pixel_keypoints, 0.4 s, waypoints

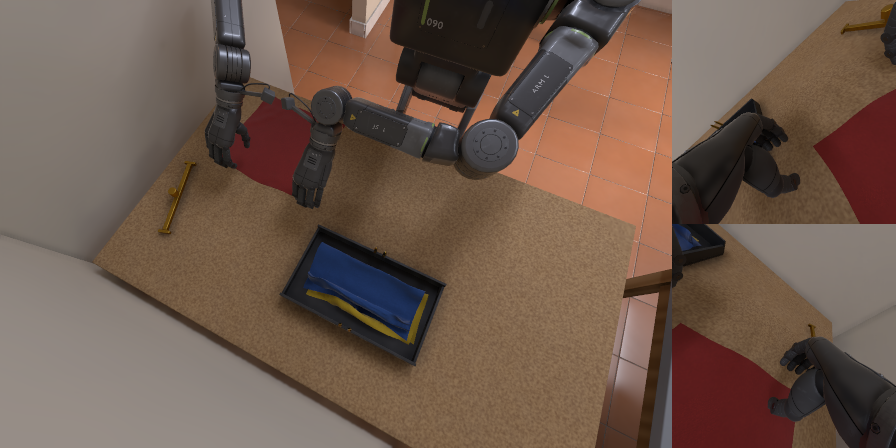R -257 -186 826, 4 35 94, -48 83 -29, 52, tips 15 13 124, 21 80 125, 4 80 125, -13 81 121, -28 83 109. L -64 -90 781, 3 36 93, 48 -82 30, 52, tips 14 -13 124, 21 -80 125, 4 -80 125, -13 -81 122, -27 -83 110. Base. Camera 759, -3 -36 -93

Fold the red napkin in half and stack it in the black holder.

R386351498411379499395410499t500500500i500500500m500500500r500500500l500500500 L468407499481430499466463499t500500500i500500500m500500500r500500500l500500500 B498436500
